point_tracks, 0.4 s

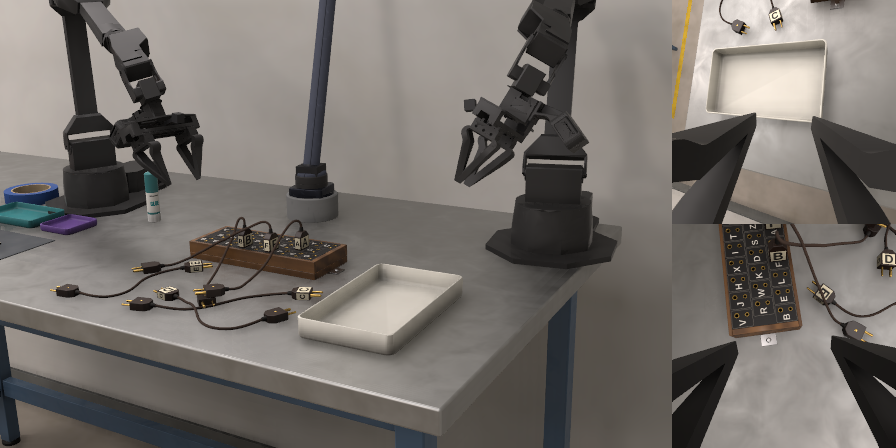R -265 -81 1500, 39 92 -7, -59 19 -78, 66. L 184 -64 1222, -49 85 17, 44 8 89, 39. Camera 1316, -3 -96 -28
0: (153.4, 111.4, 1.508)
1: (197.7, 171.9, 1.534)
2: (160.8, 179.3, 1.466)
10: (513.2, 100.8, 1.202)
11: (473.9, 179.2, 1.248)
12: (460.8, 173.8, 1.196)

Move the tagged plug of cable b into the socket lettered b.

0: (120.1, 99.7, 1.535)
1: (164.2, 159.4, 1.560)
2: (126.3, 166.2, 1.492)
10: (457.0, 97.9, 1.190)
11: (434.8, 182.8, 1.234)
12: (398.5, 168.1, 1.214)
